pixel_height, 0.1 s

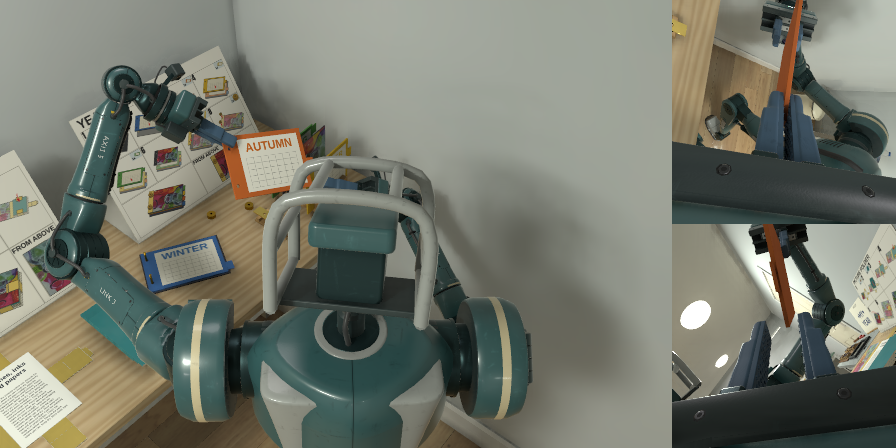R -22 857 1028, -84 -49 -25, -54 69 48, 25. L -196 737 1008, 80 60 4, 54 -68 -49, 4. Base. Camera 1071, 0 68 73, 100 0 0

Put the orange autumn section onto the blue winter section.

R311182224501499499495 L227140334500500500496 B500500500
